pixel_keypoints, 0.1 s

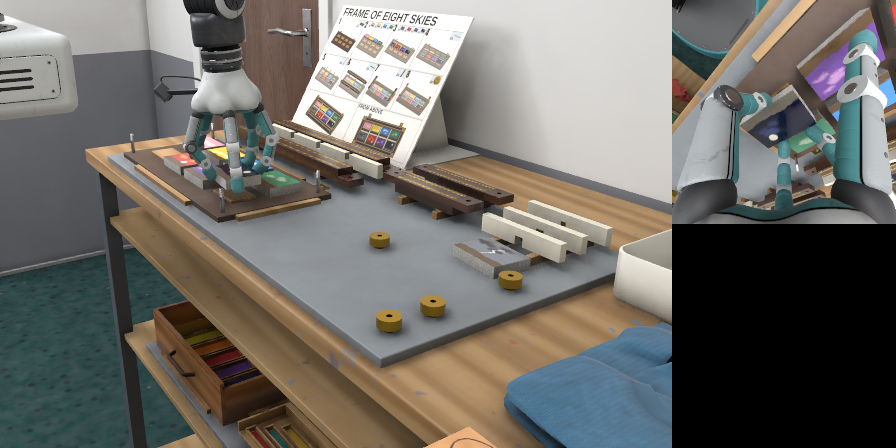R -156 -89 1082, 6 92 38, 88 -23 42, 59, tips 0 -37 147, 99 -32 140, 22 30 146, -22 30 146, -92 -30 144. Base. Camera 369, 0 -93 -36

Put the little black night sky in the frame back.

R388307504379428505416416503t500509497i500500500m497494498r503494498l502501501
